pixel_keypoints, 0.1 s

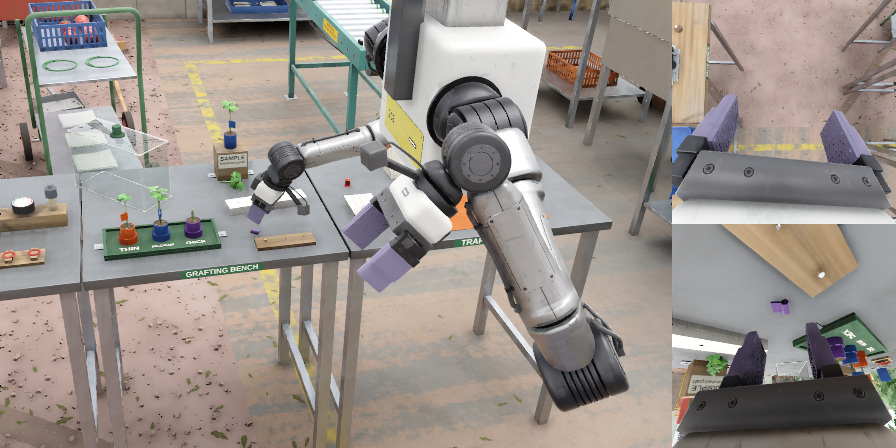R -194 -31 1910, -43 70 57, -34 46 -82, 47. L 37 36 912, -72 66 21, -15 -45 88, 94. Camera 1020, 5 -86 -51

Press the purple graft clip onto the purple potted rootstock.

R441430501429472501417490501 L603444500521511500539578500
